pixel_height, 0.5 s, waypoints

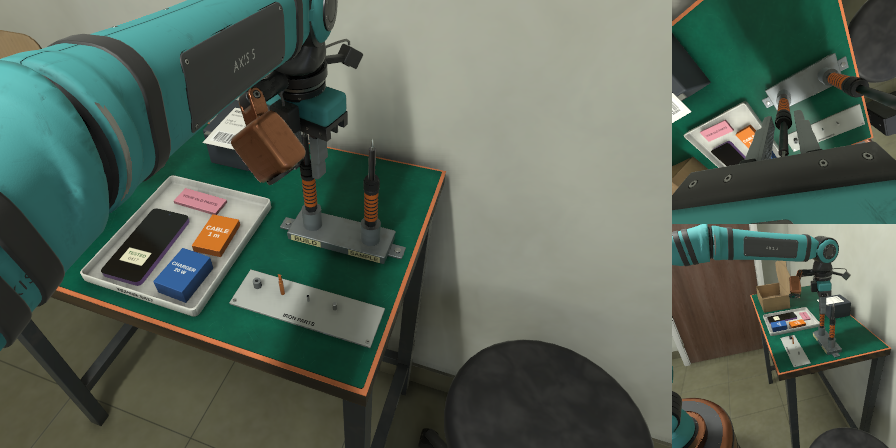R -55 444 564, 0 100 0, 81 0 -58, 29. Camera 582, -2 71 71, 100 3 0

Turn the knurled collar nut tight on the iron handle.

R307163138500499500490
